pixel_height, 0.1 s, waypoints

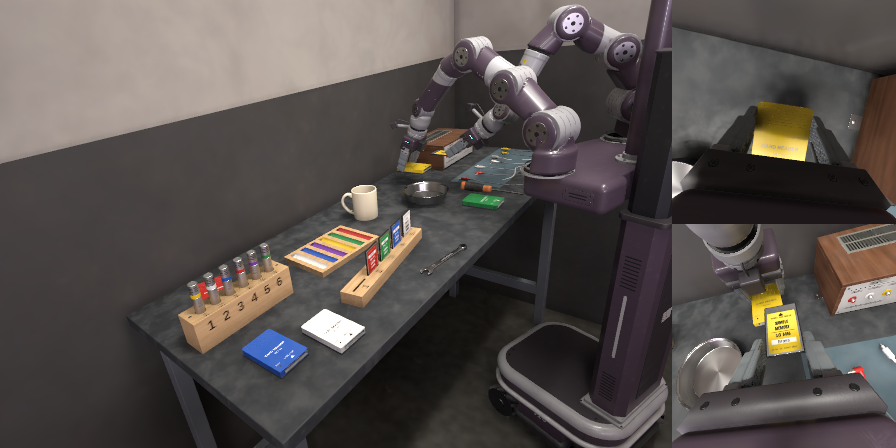R 370 403 1401, -58 62 54, 68 1 73, 53. L 216 462 1495, -27 94 23, 65 0 76, 72. Base. Camera 531, -5 41 91, 99 12 0

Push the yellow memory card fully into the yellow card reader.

R446155122500490501490 L397157101500494500490 B500500500
